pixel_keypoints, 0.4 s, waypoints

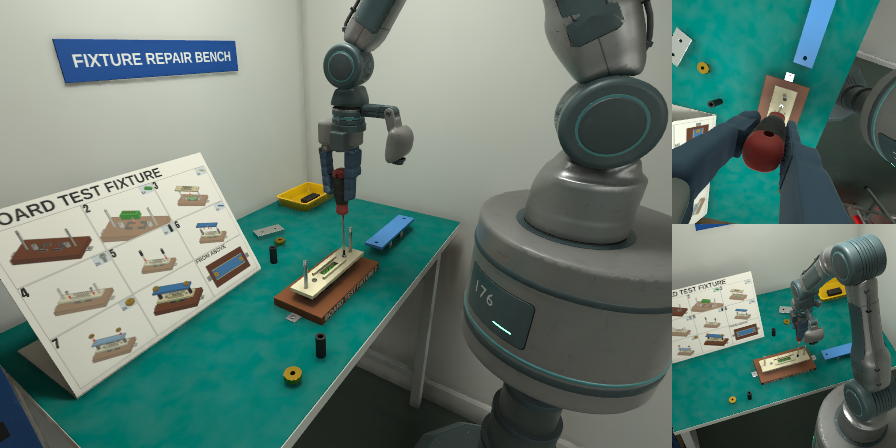R 24 -65 790, 0 90 43, 84 23 -49, 30. Base. Camera 483, 0 -90 -43

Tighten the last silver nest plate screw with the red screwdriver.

R509370499507451506510460490 B500500500
